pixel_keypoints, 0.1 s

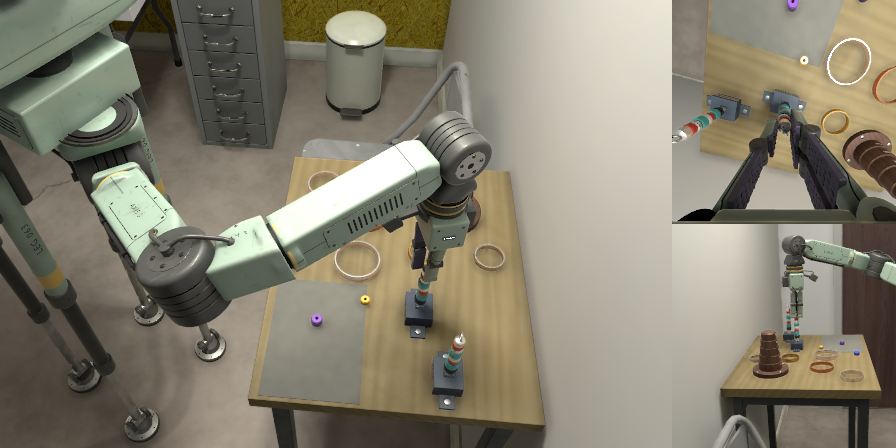R 144 65 906, -1 64 77, -18 -75 63, 13. Base. Camera 875, 1 -64 -77

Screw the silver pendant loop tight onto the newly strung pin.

R602485500592569505590553496
